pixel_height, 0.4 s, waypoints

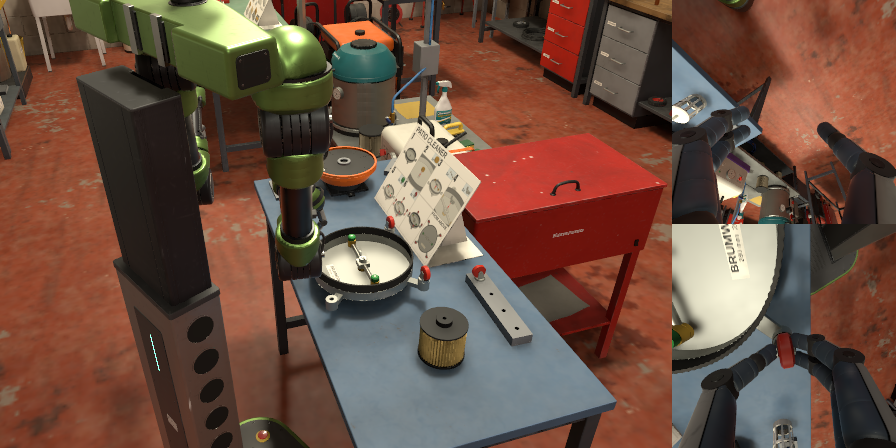R -99 987 1446, -8 100 -2, -95 -8 -29, 12, tips 0 -15 145, 12 14 146, -12 15 146. L -485 829 1756, 4 99 15, -92 -2 38, 74, tips 0 46 146, 12 -45 147, -12 -45 146. Base. Camera 1099, -1 55 84, 100 2 0

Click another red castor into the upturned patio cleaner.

R306237101500500500488t500522490i500480491m500479491 L186139270500500500501t500500500i500500500m500500500 B500500500
